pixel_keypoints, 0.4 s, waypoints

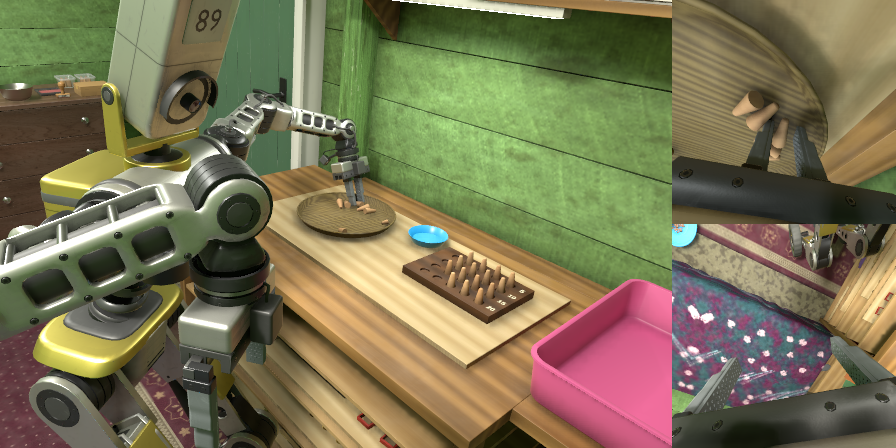R -102 166 523, -6 90 43, 23 -41 88, 110. L 62 -70 1547, 20 96 19, 70 -27 66, 25. Base. Camera 636, 6 -90 -43

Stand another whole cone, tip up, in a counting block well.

L512404500523461497517465503
